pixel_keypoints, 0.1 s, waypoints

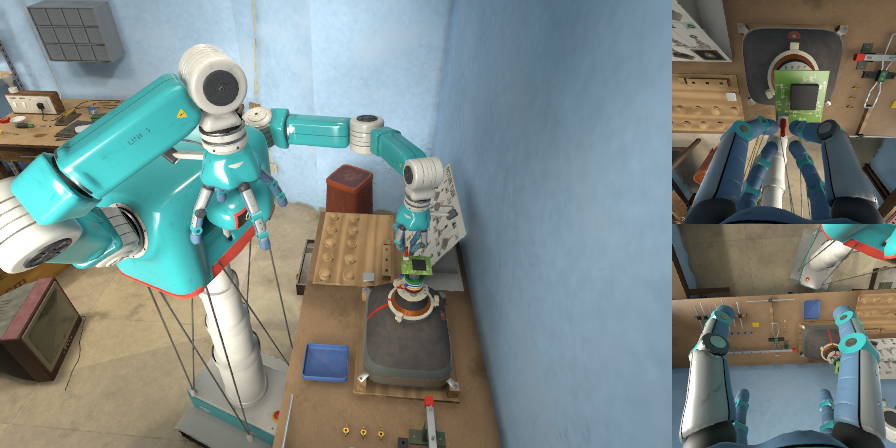R -145 -10 627, 2 77 64, 80 -39 46, 126, tips 0 -73 123, 72 0 123, 0 72 123, -72 0 123. L 182 52 1031, -4 76 64, 65 51 -56, 23, tips 0 17 123, 17 0 123, 0 -19 123, -17 0 122. Base. Camera 1806, -1 -77 -63

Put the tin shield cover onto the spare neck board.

R391386502361518500446463502 L579467492579532490563516495t500503501i503500501m500499501r496500502 B501500500
